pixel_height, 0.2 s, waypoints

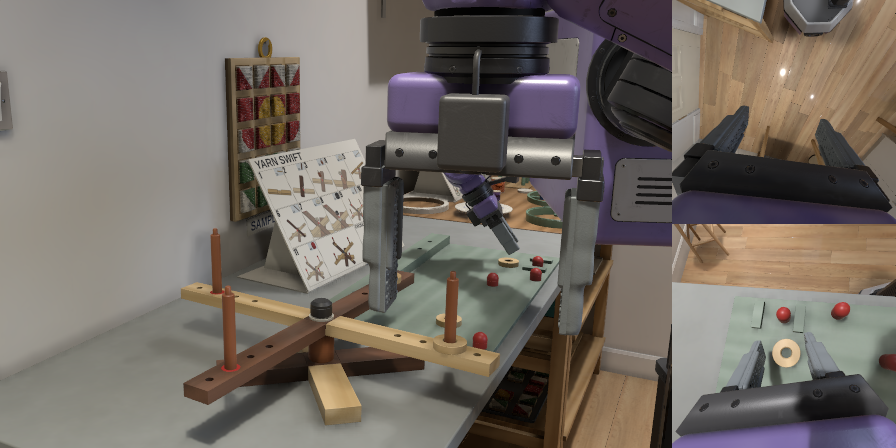R 399 430 1553, 56 82 -12, -20 -1 -98, 56. L 78 136 381, 0 100 0, 95 0 -32, 94. Base. Camera 490, 0 24 97, 100 0 0

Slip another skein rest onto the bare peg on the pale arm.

R509255030500500500500 L471295354 B500500500
